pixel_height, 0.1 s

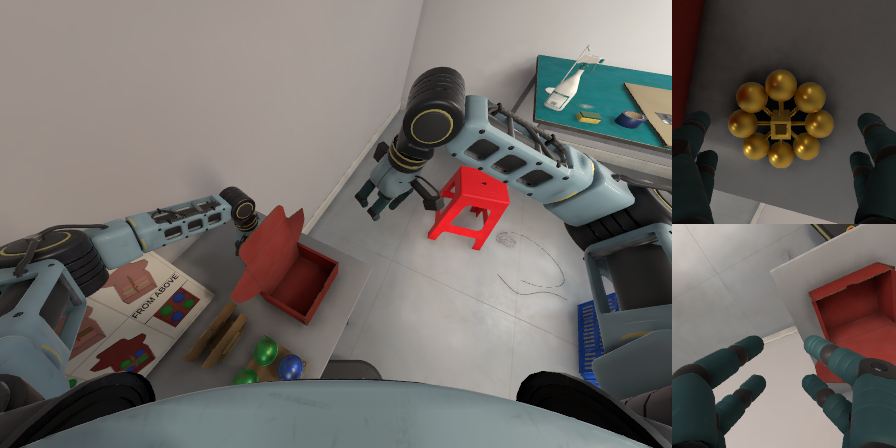R 90 355 306, -12 98 17, -80 0 -60, 31, tips 19 -23 131, 19 23 131, -19 23 131, -19 -24 131. L -247 646 365, 0 100 0, -99 0 12, 112, tips 18 66 131, 19 -66 131, -19 -66 131, -19 66 131. Base. Head 0 54. Camera 700, 0 81 58, 100 0 0

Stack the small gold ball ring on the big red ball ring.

R378203345500500500501i500501500m500499500r500500500 L261247051500500500500t500497500i500504500m500503500r500497500 B500500500
